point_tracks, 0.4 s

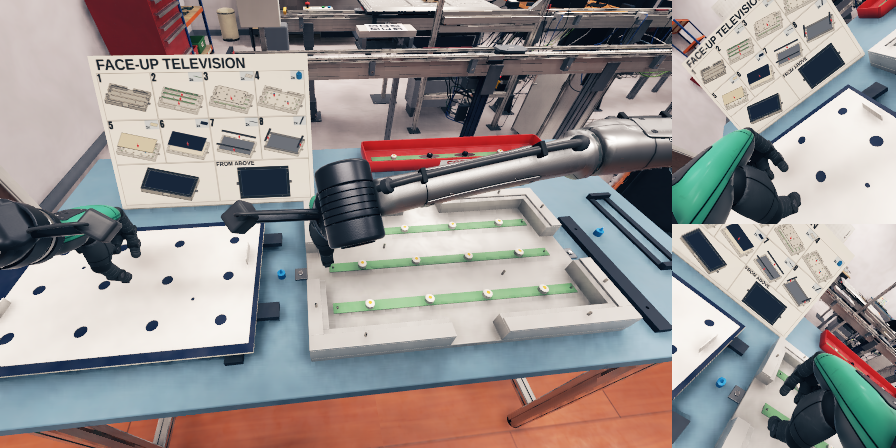R -16 39 471, -1 67 74, -10 -74 67, 16, tips 15 25 124, 15 69 126, 7 44 74, -10 40 66, -21 39 59. L -311 58 448, -1 67 74, 11 74 -67, 16, tips 15 -25 125, 15 -68 125, 7 -44 74, -9 -40 66, -22 -39 60. Base. Head -6 40. Camera 446, 1 -70 -72
0: (323.5, 190.1, 0.382)
1: (325.5, 256.7, 0.459)
2: (323.8, 238.6, 0.483)
3: (0.015, 0.025, 0.124)
4: (0.015, 0.069, 0.126)
5: (0.007, 0.044, 0.074)
6: (-0.010, 0.040, 0.066)
7: (-0.021, 0.039, 0.059)
10: (77.4, 204.2, 0.359)
11: (123.7, 271.7, 0.436)
12: (132.3, 251.9, 0.460)
13: (0.015, -0.025, 0.125)
14: (0.015, -0.068, 0.125)
15: (0.007, -0.044, 0.074)
16: (-0.009, -0.040, 0.066)
17: (-0.022, -0.039, 0.060)
base: (0.000, 0.000, 0.000)
head: (-0.106, 0.694)

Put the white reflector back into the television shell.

0: (324.6, 190.0, 0.382)
1: (326.3, 256.5, 0.459)
2: (324.5, 238.6, 0.483)
5: (0.007, 0.044, 0.075)
10: (78.6, 203.9, 0.359)
11: (124.5, 271.4, 0.436)
12: (133.0, 251.6, 0.460)
14: (0.015, -0.069, 0.125)
15: (0.006, -0.043, 0.074)
17: (-0.021, -0.039, 0.060)
base: (0.000, 0.015, 0.000)
head: (-0.104, 0.691)
